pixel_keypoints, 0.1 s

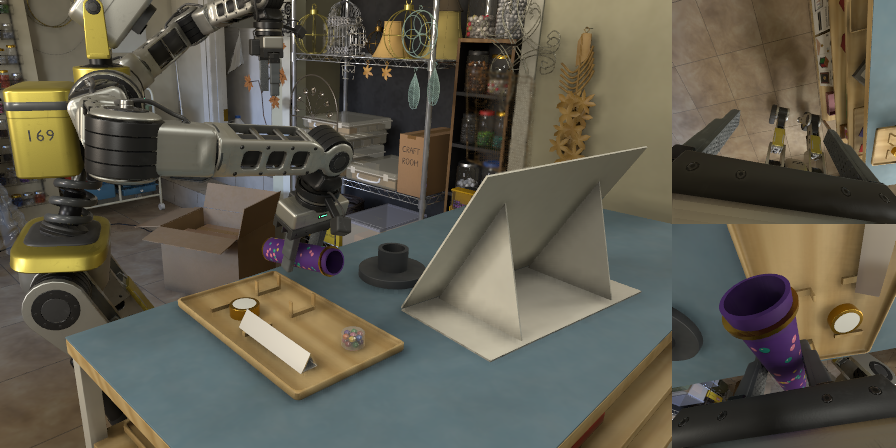R -60 59 943, -23 80 56, -74 23 -63, 40. L -162 -330 1368, -2 95 32, 31 31 -90, 110. Base. Camera 441, 2 -95 -32

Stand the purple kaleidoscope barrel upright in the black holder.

R486436514489526500467538507 L432219500 B500500500
